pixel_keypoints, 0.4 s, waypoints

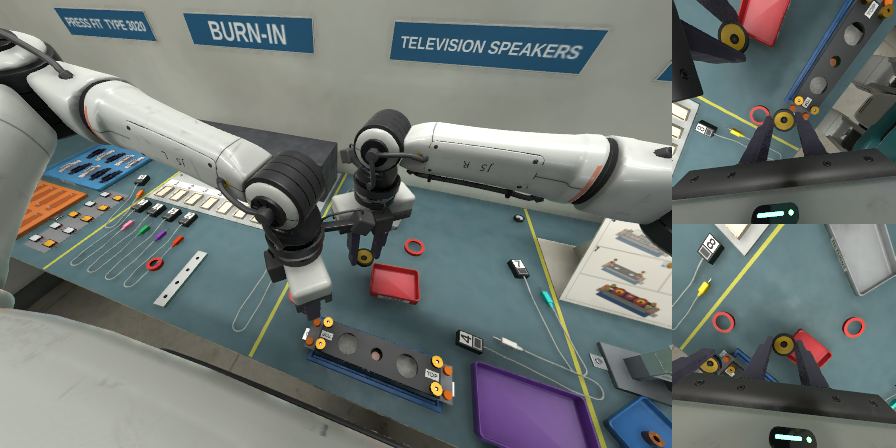R 61 66 480, 0 67 74, 95 -23 21, 41. L -50 140 412, -1 67 74, 36 69 -63, 41. Base. Camera 499, 0 -67 -74

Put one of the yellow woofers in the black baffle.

R534490490516553491540543489 L511612384515683410503634410 B500500500
